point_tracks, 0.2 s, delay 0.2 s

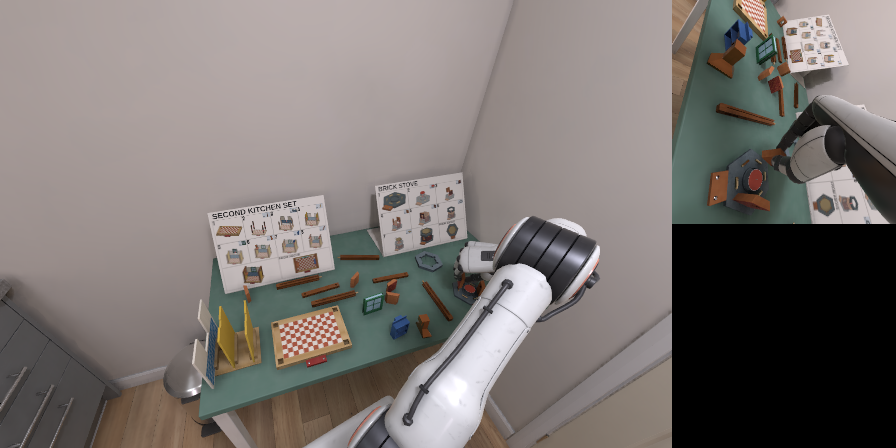R 444 188 926, 6 49 87, -96 -22 19, 0, tips 22 50 176, 23 77 178, 9 64 89, -14 61 80, -31 60 72. Base. Camera 797, 0 -80 -61
0: (476.1, 264.4, 0.822)
1: (465.3, 277.5, 0.924)
2: (459.3, 276.0, 0.928)
3: (0.022, 0.050, 0.176)
4: (0.023, 0.077, 0.178)
5: (0.009, 0.064, 0.089)
6: (-0.014, 0.061, 0.080)
7: (-0.031, 0.060, 0.072)
base: (0.000, 0.000, 0.000)

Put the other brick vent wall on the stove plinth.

0: (476.1, 268.6, 0.827)
1: (465.2, 279.9, 0.931)
2: (459.2, 278.7, 0.934)
3: (0.025, 0.065, 0.171)
4: (0.026, 0.062, 0.173)
6: (-0.015, 0.060, 0.080)
7: (-0.031, 0.059, 0.072)
